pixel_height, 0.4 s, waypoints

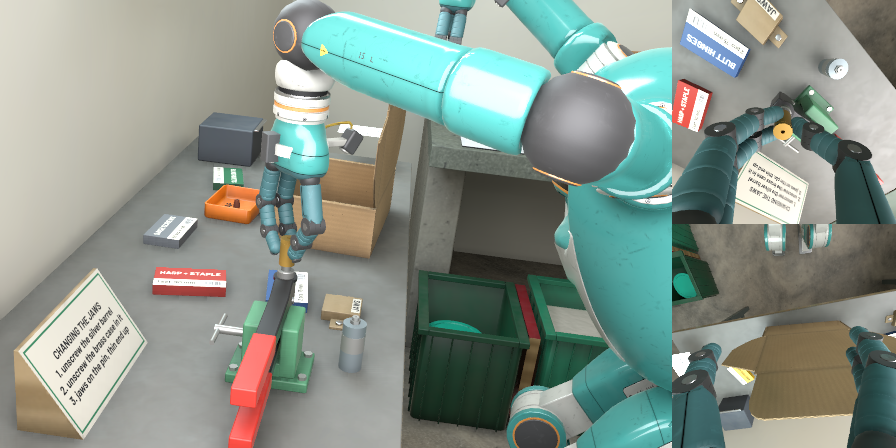R 199 201 1286, 0 100 0, -23 0 -97, 126, tips 0 -75 146, 12 74 147, -12 74 147. L -18 348 841, 0 100 0, 54 0 -84, 7, tips 0 14 144, 12 -9 145, -12 -11 146. Base. Camera 480, 4 35 93, 99 -10 0

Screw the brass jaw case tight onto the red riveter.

R446066279 L286243132500605500493t500488495i500508496m500510496 B500500500
